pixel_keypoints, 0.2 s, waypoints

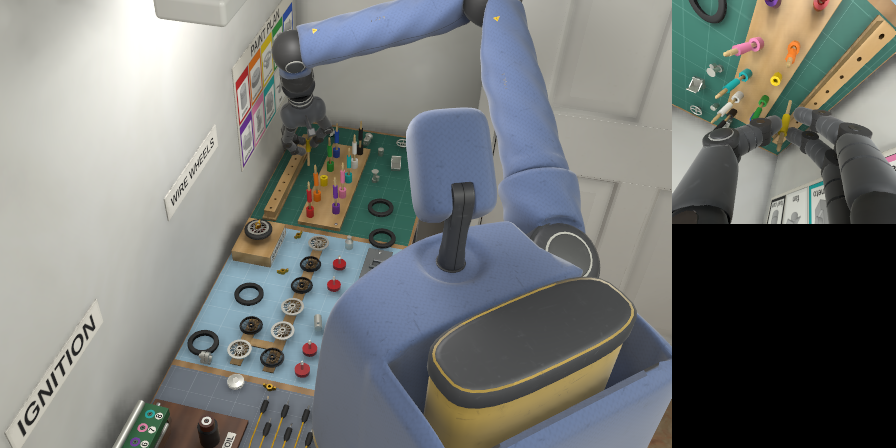R -70 -208 1923, 7 47 88, -97 25 -6, 9, tips 0 -14 176, 15 22 178, -15 12 178. Base. Camera 1249, 1 -75 -66

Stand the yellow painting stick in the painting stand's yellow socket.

R479342499489384498481386499t500502499i500500500m500495499 B500500500
